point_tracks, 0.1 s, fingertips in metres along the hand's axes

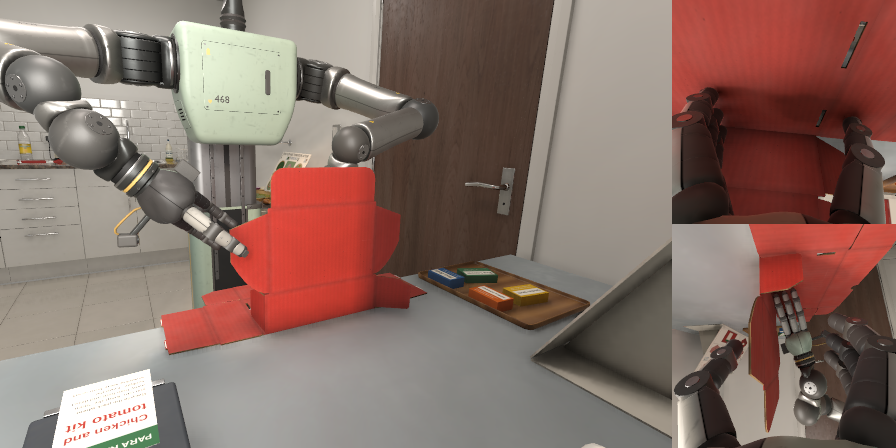R -174 25 585, 64 58 51, -49 -20 85, 92, tips 0 -55 145, 23 54 147, 0 54 147, -23 54 147. L 16 146 731, 7 100 -3, 86 -5 50, 126, tips 0 76 145, 23 -75 146, 0 -74 146, -23 -74 147. Base. Camera 1146, 3 -97 -22
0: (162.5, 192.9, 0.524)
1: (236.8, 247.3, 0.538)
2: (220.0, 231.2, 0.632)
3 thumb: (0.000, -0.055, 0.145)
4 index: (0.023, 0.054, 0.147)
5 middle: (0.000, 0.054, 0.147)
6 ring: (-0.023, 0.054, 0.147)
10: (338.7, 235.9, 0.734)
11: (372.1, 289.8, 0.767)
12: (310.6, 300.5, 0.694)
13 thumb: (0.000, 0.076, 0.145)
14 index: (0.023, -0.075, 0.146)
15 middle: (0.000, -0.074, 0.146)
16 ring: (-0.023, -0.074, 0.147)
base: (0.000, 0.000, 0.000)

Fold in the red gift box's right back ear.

0: (141.0, 200.0, 0.513)
1: (214.1, 259.0, 0.522)
2: (197.3, 246.5, 0.616)
3 thumb: (0.000, -0.056, 0.145)
10: (339.1, 243.6, 0.740)
11: (370.3, 297.6, 0.770)
12: (312.3, 307.4, 0.701)
13 thumb: (0.000, 0.048, 0.152)
14 index: (0.023, -0.043, 0.153)
